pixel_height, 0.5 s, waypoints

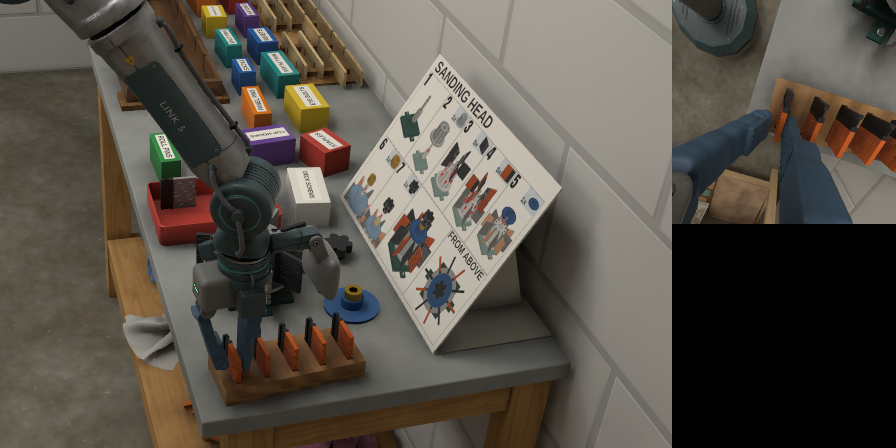R -51 932 1071, 0 100 0, 92 0 38, 17. Camera 993, 5 55 83, 100 -8 0

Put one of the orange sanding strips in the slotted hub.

R237365044500500500500
